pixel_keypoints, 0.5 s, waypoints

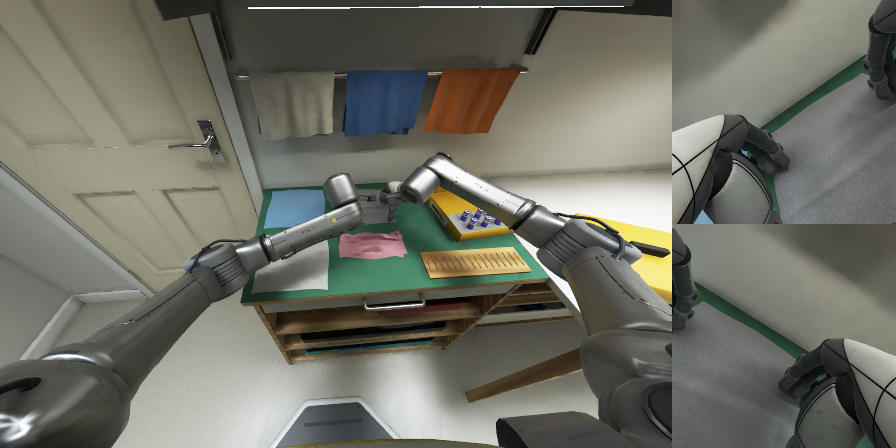R 184 -56 813, -7 62 78, -2 -78 62, 74, tips 11 6 133, 25 96 135, 7 96 135, -12 96 132. L 23 -46 803, 2 62 79, 10 78 -62, 74, tips 11 -5 134, 25 -96 135, 6 -96 135, -12 -96 131. Base. Head -4 45. Camera 563, 0 -70 -72

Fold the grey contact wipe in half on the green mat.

R558442490552496485547464495t499497500i500500500m500500500r500500500 L505444495507498491503465500t499503500i500500500m500500500r500500500 B500500500
